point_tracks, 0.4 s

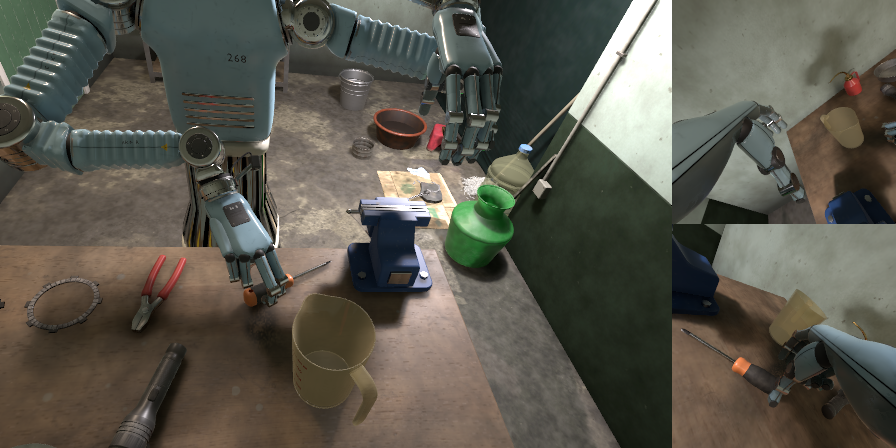R -141 99 710, -13 73 68, 60 60 -53, 68, tips 16 46 128, 26 131 127, 7 132 127, -9 63 72, -20 61 62. L 147 -138 564, -13 72 68, -11 -69 72, 108, tips 16 -23 126, 25 -155 127, 6 -155 127, -11 -156 122, -28 -156 103. Camera 631, 13 -73 -68
0: (257.6, 230.3, 0.629)
1: (245.9, 261.4, 0.733)
2: (270.0, 294.2, 0.687)
3: (0.016, 0.046, 0.128)
4: (0.026, 0.131, 0.127)
5: (0.007, 0.132, 0.127)
6: (-0.009, 0.063, 0.072)
7: (-0.020, 0.061, 0.062)
10: (466.5, 41.2, 0.483)
11: (424.4, 106.5, 0.610)
12: (450.9, 152.3, 0.518)
13: (0.016, -0.023, 0.126)
14: (0.025, -0.155, 0.127)
15: (0.006, -0.155, 0.127)
16: (-0.011, -0.156, 0.122)
17: (-0.028, -0.156, 0.103)

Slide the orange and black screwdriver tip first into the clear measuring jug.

0: (257.4, 231.3, 0.630)
1: (246.6, 263.3, 0.733)
2: (269.0, 294.0, 0.689)
3: (0.016, 0.050, 0.128)
4: (0.026, 0.126, 0.127)
5: (0.007, 0.127, 0.127)
6: (-0.009, 0.063, 0.071)
7: (-0.020, 0.061, 0.063)
10: (466.4, 41.1, 0.483)
11: (424.4, 106.4, 0.610)
12: (450.8, 152.2, 0.518)
